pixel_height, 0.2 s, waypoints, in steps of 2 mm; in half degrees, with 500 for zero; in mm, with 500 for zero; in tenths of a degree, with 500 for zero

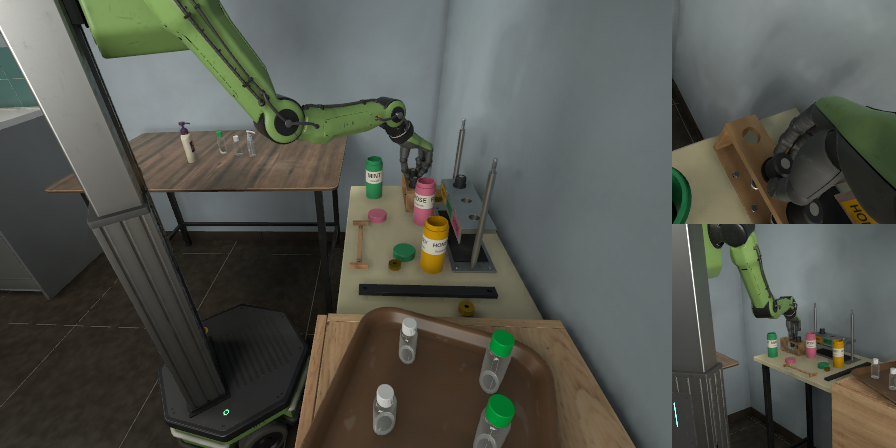R 203 423 905, 0 100 0, 90 1 44, 24, tips 15 27 124, 23 66 126, 6 66 125, -10 41 66. Base. Camera 1292, -3 55 84, 100 6 0

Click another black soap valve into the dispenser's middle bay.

R412172435500500500483t500508498i500494499m500495500r500500499
